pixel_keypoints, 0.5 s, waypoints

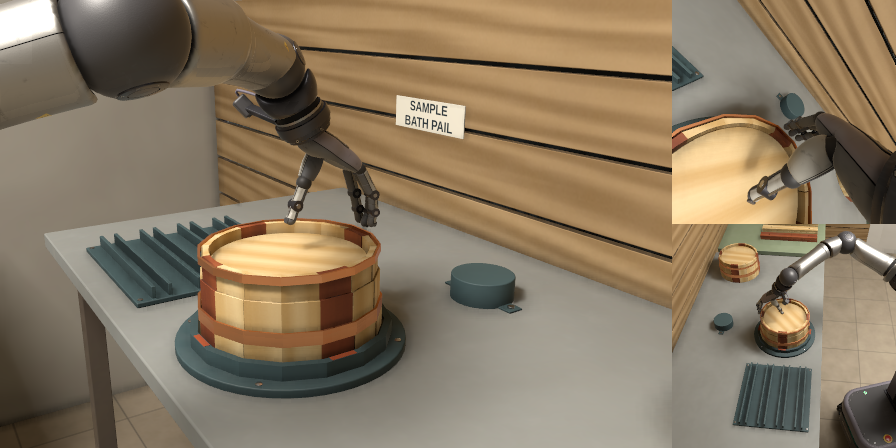R -10 -9 860, -11 97 23, 87 -2 49, 81, tips 13 -11 103, 18 89 104, 3 89 105, -11 90 102. Base. Camera 380, 0 -96 -29

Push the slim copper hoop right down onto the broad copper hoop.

R501353502454497502524495501t500500500i500499500m500500500r500500500 B500500500
